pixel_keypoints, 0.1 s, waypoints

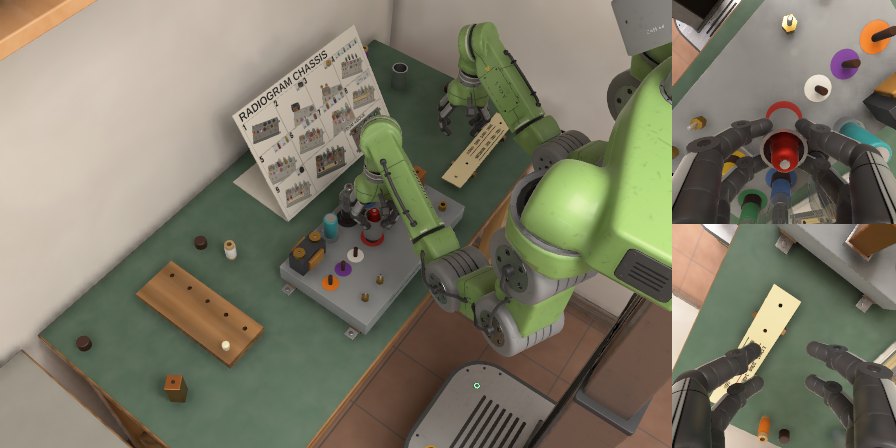R 302 -238 1650, -1 59 81, -100 -4 2, 42, tips 18 -29 146, 18 29 147, -18 29 146, -18 -29 147. L 84 -15 1505, -1 59 81, -99 10 -9, 20, tips 19 17 145, 18 -19 145, -18 -18 145, -18 17 145. Base. Camera 1341, 1 -59 -81

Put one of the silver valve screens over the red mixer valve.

R631297500634353500611352500t500500500i500501500m500500500r500501500 L539442506531494506542492505t498480491i503529486m502528486r503472486 B500500500
